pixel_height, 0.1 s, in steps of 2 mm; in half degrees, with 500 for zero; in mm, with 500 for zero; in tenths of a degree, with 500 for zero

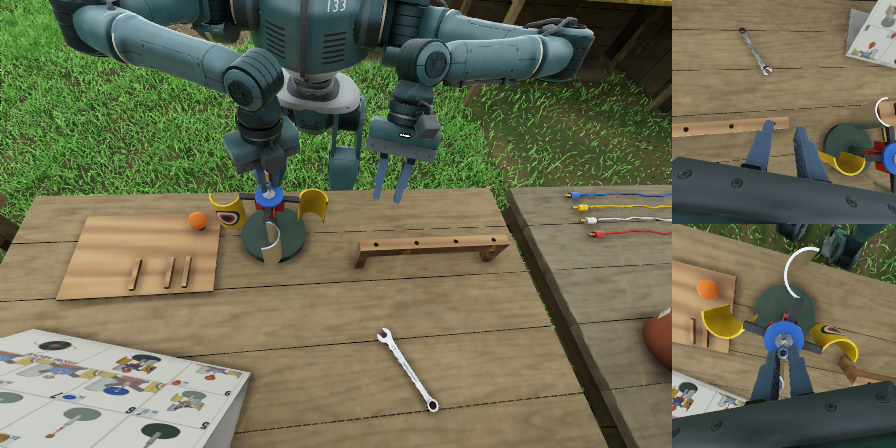R -84 462 382, 0 100 0, 84 0 54, 12. L 133 427 346, -9 87 -49, -98 0 18, 26. Base. Camera 1462, 8 84 54, 100 -10 0

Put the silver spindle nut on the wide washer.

R267184498500500500488 L387192518 B500500500
